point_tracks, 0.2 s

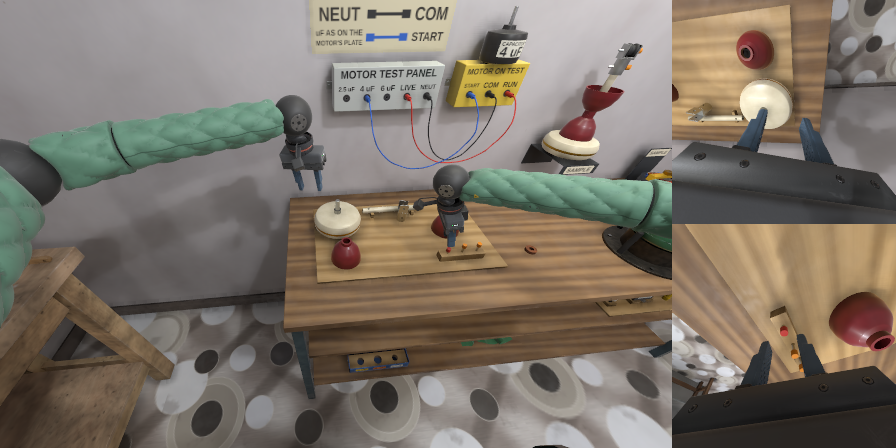R 351 43 793, 26 73 63, 7 -67 74, 36. L -75 -112 746, 12 66 74, -97 -7 22, 46. Base. Head -6 41. Camera 666, 0 -74 -67
0: (449.0, 207.2, 0.717)
1: (450.4, 243.5, 0.772)
2: (445.9, 230.7, 0.813)
10: (300.4, 148.6, 0.657)
11: (298.7, 184.3, 0.753)
12: (320.2, 185.2, 0.738)
base: (0.000, 0.000, 0.000)
head: (-0.100, 0.724)

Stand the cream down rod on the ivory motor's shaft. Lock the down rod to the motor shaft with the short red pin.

0: (449.1, 207.2, 0.717)
1: (450.4, 243.5, 0.772)
2: (445.9, 230.6, 0.813)
10: (312.5, 153.7, 0.688)
11: (311.8, 185.8, 0.789)
12: (331.4, 188.3, 0.767)
head: (-0.101, 0.724)
